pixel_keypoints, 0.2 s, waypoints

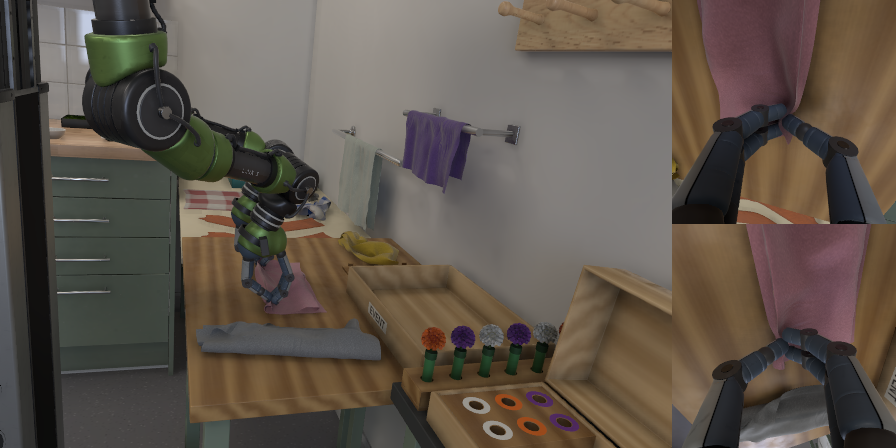R -126 138 1028, 10 94 32, 97 -16 19, 0, tips 0 -4 142, 12 7 145, -12 7 145. L -173 79 1211, 11 94 33, -97 17 -19, 0, tips 0 6 142, 12 -6 145, -12 -6 144. Camera 455, 10 -95 -28

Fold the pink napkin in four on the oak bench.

R425519499t500505498i500494498m500494498 L415476500419552500428549500t500493497i500506498m500505498
